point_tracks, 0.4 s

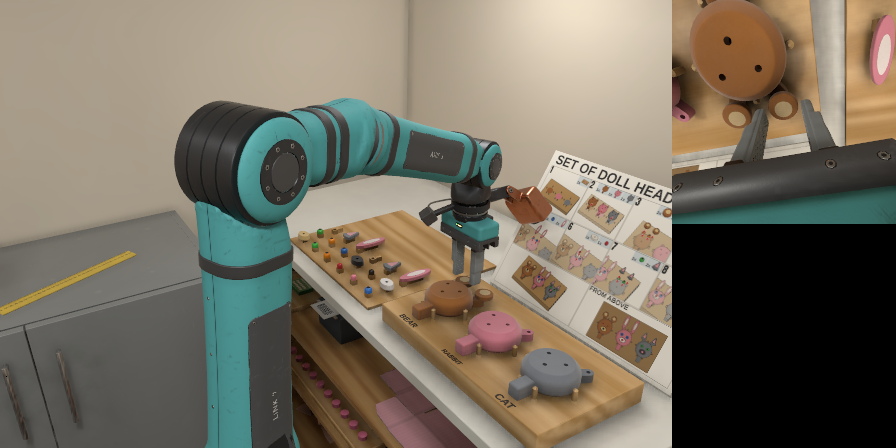R 250 94 1193, 4 91 41, -49 -34 80, 39. Base. Camera 666, -3 -91 -41
0: (468.8, 214.5, 1.143)
1: (475.8, 278.4, 1.169)
2: (455.7, 265.9, 1.217)
base: (0.000, 0.000, 0.000)

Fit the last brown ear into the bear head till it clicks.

0: (463.9, 213.0, 1.138)
1: (471.1, 277.1, 1.164)
2: (451.1, 264.6, 1.212)
